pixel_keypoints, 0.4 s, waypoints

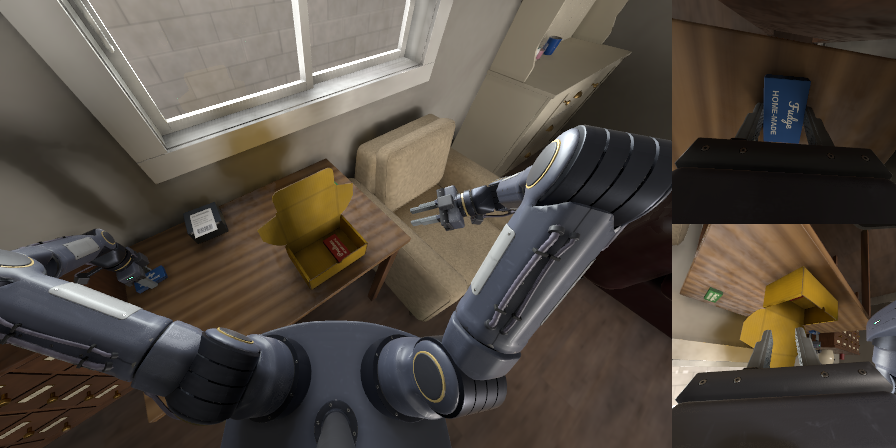R 237 -22 669, -77 22 60, -8 90 -44, 30. L -634 184 764, 0 58 82, -63 -63 45, 51. Base. Head 0 54. Camera 1505, 0 -58 -81

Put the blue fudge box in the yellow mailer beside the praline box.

R622471500 L265533366297552383302573386 B500500500
